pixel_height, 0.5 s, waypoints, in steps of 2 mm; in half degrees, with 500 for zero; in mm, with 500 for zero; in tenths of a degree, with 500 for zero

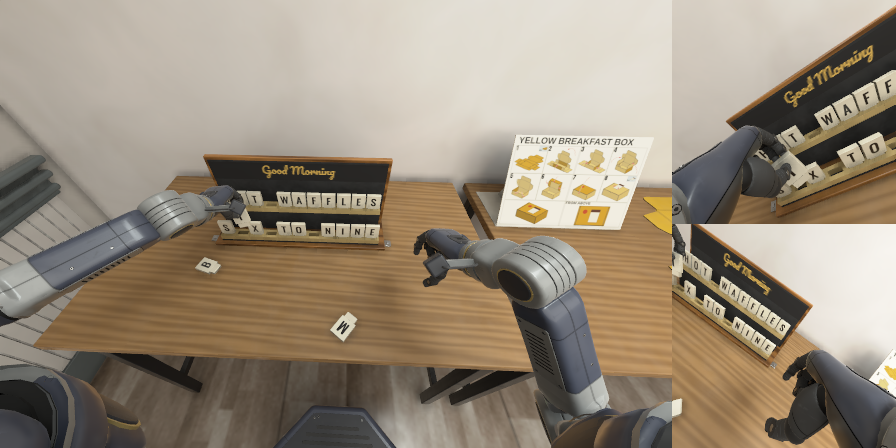R 186 435 292, -14 98 11, -8 -12 99, 38, tips 15 10 124, 15 83 125, 7 43 74, -10 41 66, -22 39 60. L -266 454 465, 7 95 29, 7 28 -96, 4, tips 17 -51 119, 21 -71 125, 4 -69 125, -10 -40 67, -21 -39 59. Base. Camera 1419, 0 72 69, 100 0 0

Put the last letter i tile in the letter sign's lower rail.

R446276487489485483501t500500500i500500500m500500500r500500499l500500500 L230211472512514512496t502485491i500511497m500508498r500500500l500500500 B500500500
